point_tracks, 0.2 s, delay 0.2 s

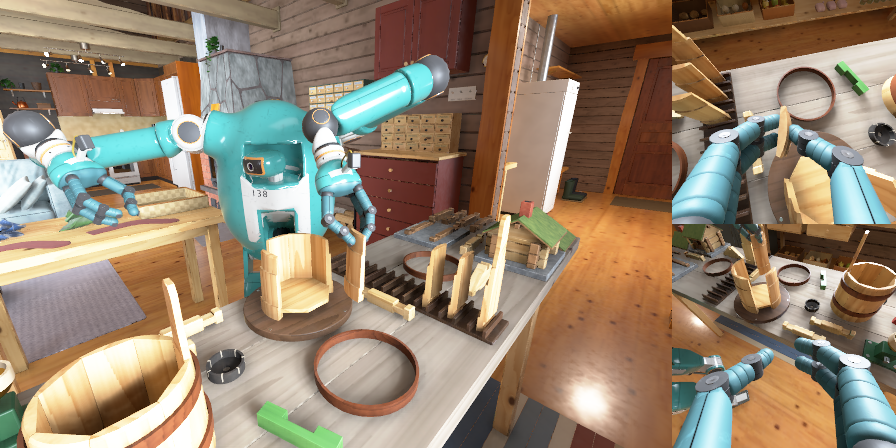R -408 -22 587, 75 67 0, -27 30 -92, 23, tips 0 -20 146, 12 19 147, -12 20 147. L 35 23 558, 29 93 -24, -89 16 -43, 5, tips 0 11 144, 12 -10 146, -12 -11 146. Base. Camera 364, -1 -95 -31
0: (73.9, 169.3, 0.587)
1: (130.6, 208.4, 0.606)
2: (110.3, 214.3, 0.567)
3: (0.000, -0.020, 0.146)
4: (0.012, 0.019, 0.147)
5: (-0.012, 0.020, 0.147)
10: (335.4, 176.7, 0.586)
11: (348.5, 236.9, 0.552)
12: (360.2, 234.5, 0.563)
13: (0.000, 0.011, 0.144)
14: (0.012, -0.010, 0.146)
15: (-0.012, -0.011, 0.146)
base: (0.000, 0.000, 0.000)

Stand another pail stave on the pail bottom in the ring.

0: (73.7, 169.6, 0.586)
1: (130.6, 208.6, 0.606)
2: (110.2, 214.6, 0.567)
4: (0.012, 0.020, 0.146)
10: (306.9, 182.1, 0.563)
11: (331.2, 242.6, 0.540)
12: (339.0, 239.5, 0.553)
13: (0.000, -0.017, 0.127)
14: (0.012, 0.013, 0.135)
15: (-0.012, 0.012, 0.135)
